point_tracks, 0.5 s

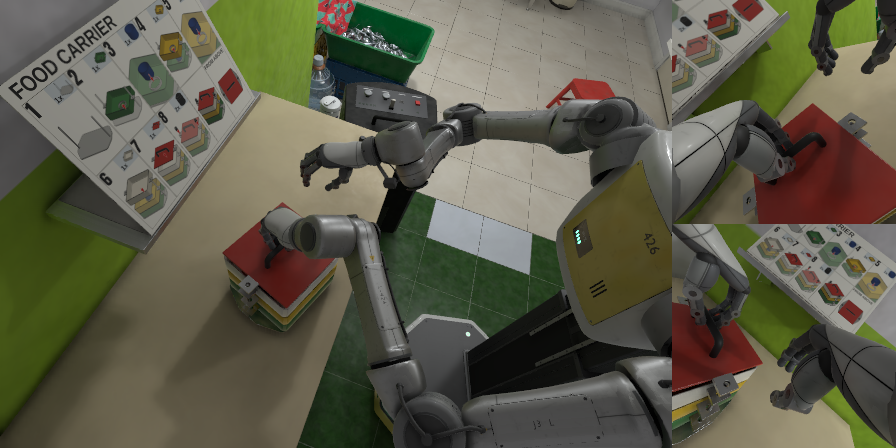R -42 -99 953, -43 47 77, -90 -30 -32, 39, tips 14 23 134, 25 78 136, 7 78 135, -11 78 132. L -117 40 884, -17 49 85, 69 68 -25, 9, tips 16 -36 134, 25 -62 135, 7 -61 136, -11 -59 131. Base. Camera 1817, 14 -54 -83
0: (339.5, 152.4, 0.860)
1: (328.8, 186.4, 0.962)
2: (306.7, 178.3, 0.943)
3: (0.014, 0.023, 0.134)
4: (0.025, 0.078, 0.136)
5: (0.007, 0.078, 0.135)
6: (-0.011, 0.078, 0.132)
10: (286.7, 213.4, 0.781)
11: (287.3, 245.1, 0.880)
12: (278.8, 236.2, 0.887)
13: (0.016, -0.036, 0.134)
14: (0.025, -0.062, 0.135)
15: (0.007, -0.061, 0.136)
16: (-0.011, -0.059, 0.131)
base: (0.000, 0.000, 0.000)

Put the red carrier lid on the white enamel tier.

0: (339.5, 152.2, 0.860)
1: (328.9, 186.3, 0.962)
2: (306.7, 178.2, 0.943)
5: (0.007, 0.078, 0.136)
10: (286.5, 217.8, 0.793)
11: (285.7, 247.2, 0.893)
12: (279.9, 241.2, 0.898)
13: (0.014, -0.056, 0.127)
14: (0.023, -0.053, 0.131)
15: (0.007, -0.055, 0.133)
16: (-0.011, -0.056, 0.130)
base: (0.000, 0.000, 0.001)
